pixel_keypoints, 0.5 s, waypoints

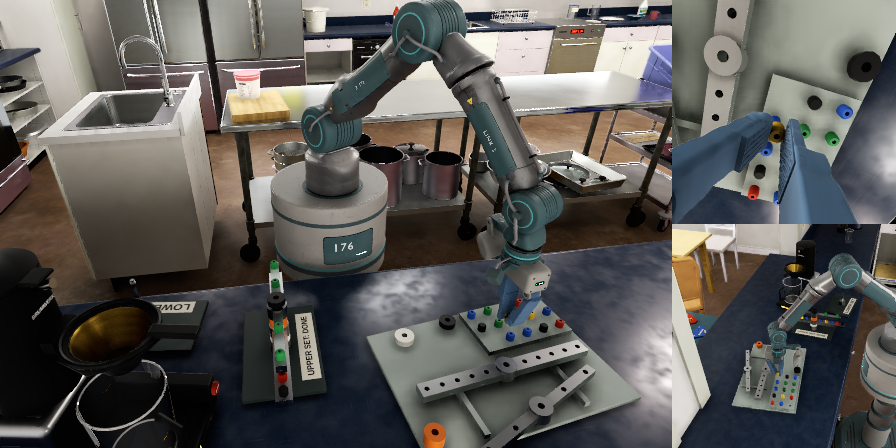R 348 183 914, 2 85 52, -29 -49 82, 13. Base. Camera 720, -1 -86 -52

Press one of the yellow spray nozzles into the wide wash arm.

R653603408646683419640671409 B500500500
